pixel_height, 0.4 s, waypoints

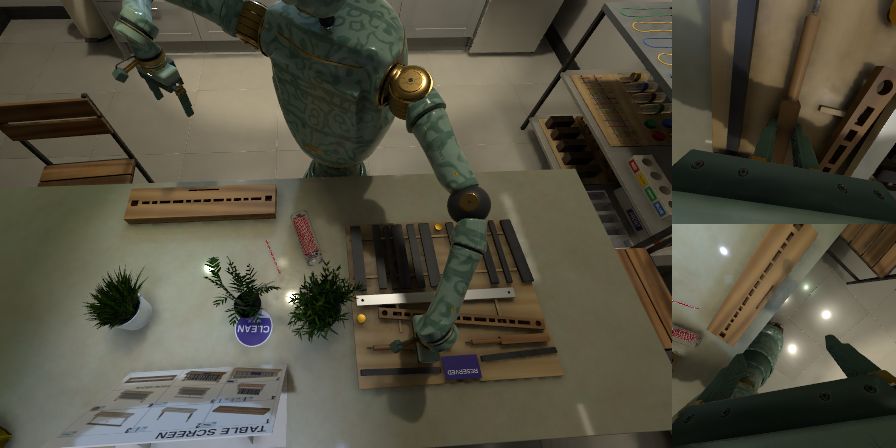R -440 682 753, 0 100 -1, -84 1 55, 110. L 247 983 157, 2 100 1, -6 -1 100, 21. Base. Camera 1013, 2 88 48, 100 -2 0

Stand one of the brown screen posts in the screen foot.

R173104335496499494500 L417343039500500500479 B500500500
